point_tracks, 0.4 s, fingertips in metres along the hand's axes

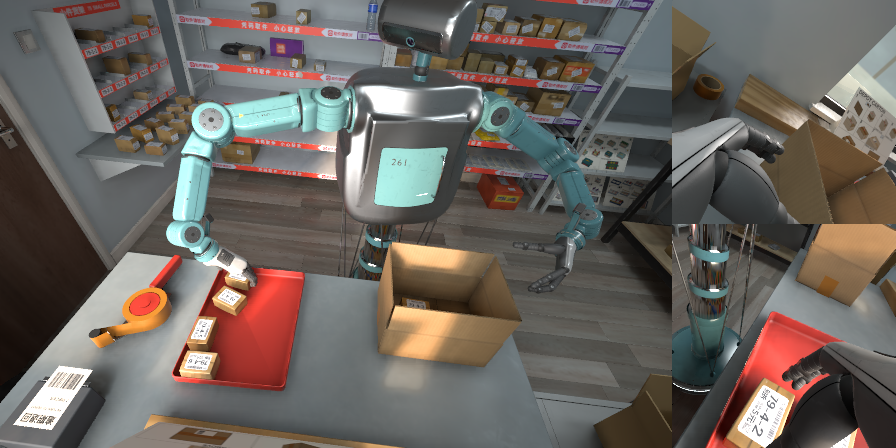R -296 149 924, -15 52 84, 93 35 -5, 94, tips 15 -8 124, 21 101 126, 4 102 125. L 491 106 794, -98 14 13, -5 -84 54, 96, tips 15 12 123, 21 -106 124, 4 -106 126. Base. Camera 797, 6 -75 -66
0: (230.9, 255.6, 0.823)
1: (218.9, 265.8, 0.927)
2: (253.9, 279.6, 0.921)
3 thumb: (0.015, -0.008, 0.124)
4 index: (0.021, 0.101, 0.126)
5 middle: (0.004, 0.102, 0.125)
10: (575.5, 258.0, 0.779)
11: (516.8, 244.3, 0.826)
12: (534.1, 285.3, 0.763)
13 thumb: (0.015, 0.012, 0.123)
14 index: (0.021, -0.106, 0.124)
15 middle: (0.004, -0.106, 0.126)
base: (0.000, 0.000, 0.000)

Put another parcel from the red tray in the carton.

0: (232.6, 262.3, 0.841)
1: (220.6, 271.6, 0.945)
2: (254.8, 285.2, 0.939)
3 thumb: (0.015, -0.007, 0.125)
10: (575.4, 257.8, 0.779)
11: (516.8, 244.1, 0.826)
12: (534.1, 285.1, 0.763)
14 index: (0.021, -0.105, 0.124)
